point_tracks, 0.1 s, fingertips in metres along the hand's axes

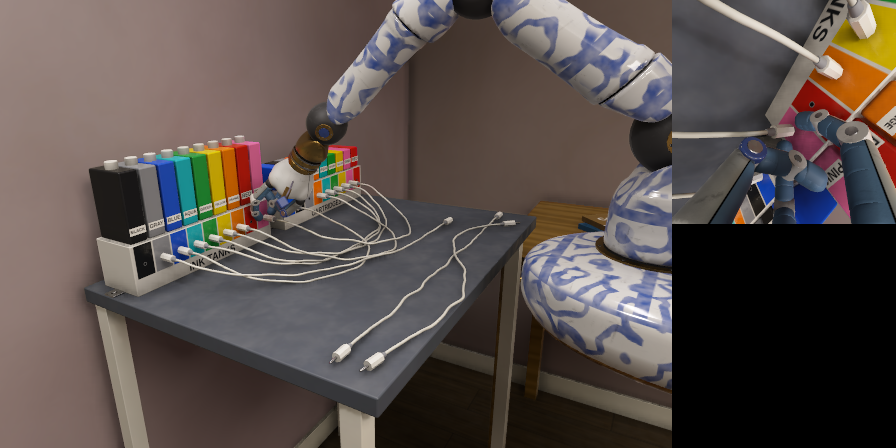R -137 -16 1020, -48 64 59, -66 -71 24, 32, tips 0 29 102, 19 10 147, -19 12 147. Base. Camera 352, -4 -95 -31
0: (293.9, 174.6, 0.949)
1: (276.7, 224.3, 1.014)
2: (260.8, 206.4, 1.026)
3 thumb: (0.000, 0.029, 0.102)
4 index: (0.019, 0.010, 0.147)
5 middle: (-0.019, 0.012, 0.147)
base: (0.000, 0.000, 0.000)

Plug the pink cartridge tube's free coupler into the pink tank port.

0: (293.4, 174.3, 0.950)
1: (276.9, 224.7, 1.015)
2: (259.8, 205.3, 1.028)
3 thumb: (0.000, 0.029, 0.103)
4 index: (0.019, 0.021, 0.148)
5 middle: (-0.020, 0.011, 0.147)
